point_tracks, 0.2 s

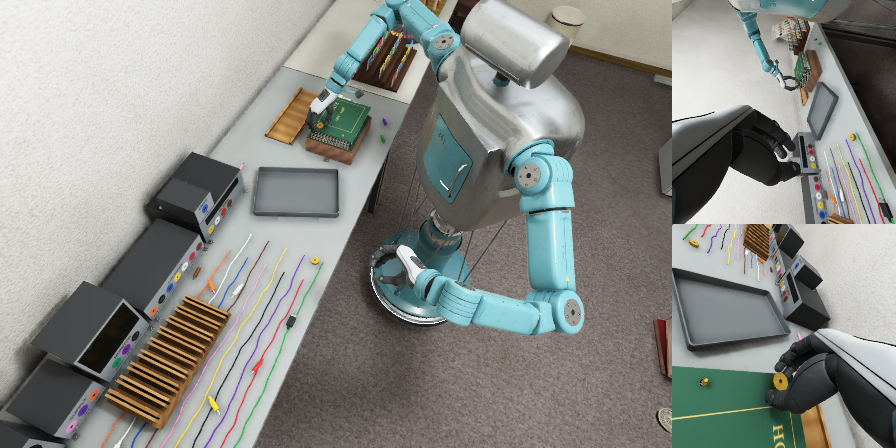R -55 -355 1415, -5 55 83, -85 42 -32, 27, tips 15 26 124, 23 68 125, 7 68 125. L 96 107 909, -71 28 64, 4 93 -36, 15, tips 15 -32 125, 24 -62 125, 6 -62 126. Base. Camera 1110, 5 -55 -83
0: (320.4, 97.0, 1.315)
1: (325.4, 122.0, 1.423)
2: (314.2, 126.4, 1.407)
3: (0.015, 0.026, 0.124)
4: (0.023, 0.068, 0.125)
5: (0.007, 0.068, 0.125)
10: (420.7, 257.7, 0.831)
11: (377.1, 276.9, 0.902)
12: (375.9, 262.1, 0.915)
13: (0.015, -0.032, 0.125)
14: (0.024, -0.062, 0.125)
15: (0.006, -0.062, 0.126)
base: (0.000, 0.000, 0.000)

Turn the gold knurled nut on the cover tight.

0: (320.1, 96.9, 1.315)
1: (324.0, 120.9, 1.426)
2: (315.0, 127.3, 1.405)
3: (0.015, 0.025, 0.124)
5: (0.007, 0.067, 0.125)
10: (420.7, 257.7, 0.831)
11: (377.1, 276.9, 0.902)
12: (375.9, 262.0, 0.915)
14: (0.024, -0.062, 0.126)
